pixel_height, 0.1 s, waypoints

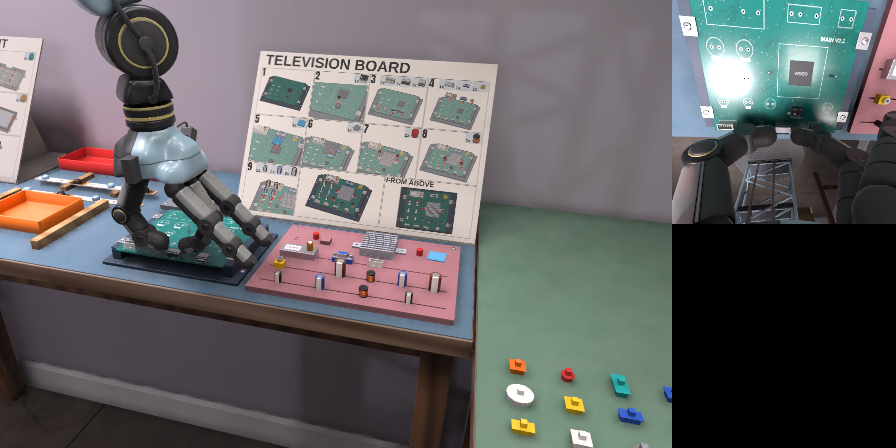R -221 348 633, 5 100 -1, 97 -5 -24, 16, tips 0 -21 158, 30 125 157, 0 18 160, -30 124 158. Camera 379, 1 43 90, 100 -2 0

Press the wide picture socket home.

R173245034500500502485t500508500i500499501m500492500r500500501
